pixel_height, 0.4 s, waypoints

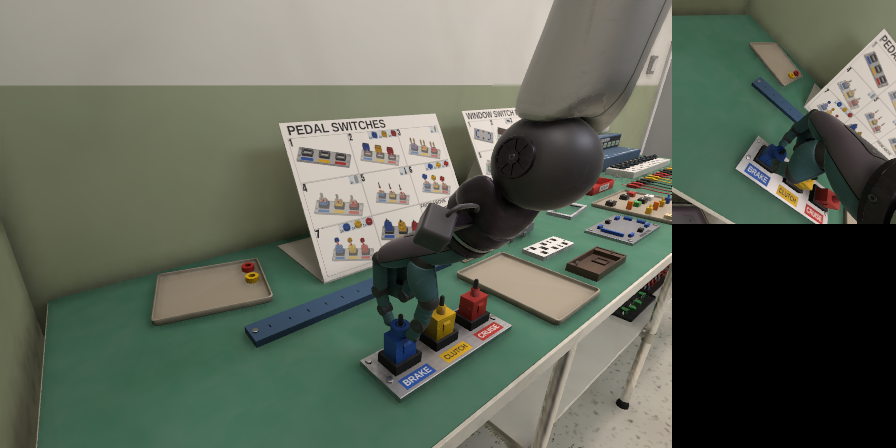R 77 263 355, 0 100 0, -66 0 75, 12, tips 16 27 125, 15 63 126, 6 45 70, -10 42 62, -21 41 55. Base. Camera 330, 0 36 93, 100 0 0

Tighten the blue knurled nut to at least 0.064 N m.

R399320067500500500498t485503500i514497500m500500499r500500500l500500500
